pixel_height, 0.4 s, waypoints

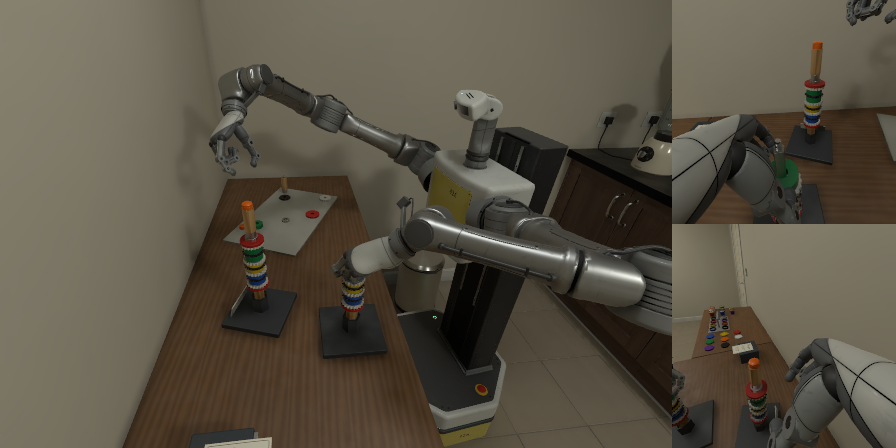R -226 327 800, 41 87 -28, -57 0 -82, 34, tips 14 16 125, 16 86 127, 7 47 80, -11 44 71. L 48 507 618, -19 87 46, 92 0 38, 25, tips 15 -22 122, 17 -77 123, 7 -49 68, -11 -46 60. Base. Camera 710, 1 52 85, 100 -2 0

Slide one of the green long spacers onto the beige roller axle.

R243167382500500500501t500500500i500499500m500500500r500500500 L352271200500500500502t500501500i500499500m500500500r500501501 B500500500
